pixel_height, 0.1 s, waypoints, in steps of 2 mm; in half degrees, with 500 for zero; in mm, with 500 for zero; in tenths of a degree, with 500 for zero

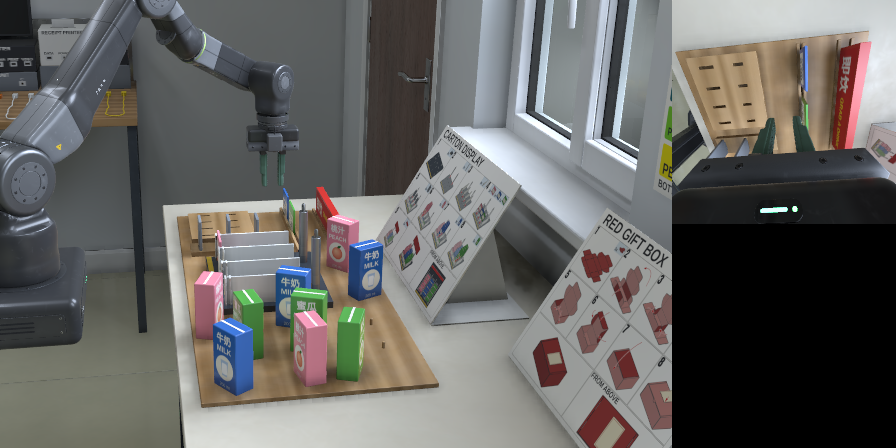R -127 646 1996, 0 100 -1, 98 0 20, 25. Base. Camera 1575, 1 35 94, 100 -2 0

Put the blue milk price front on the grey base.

R285179452501501500500 B500500500
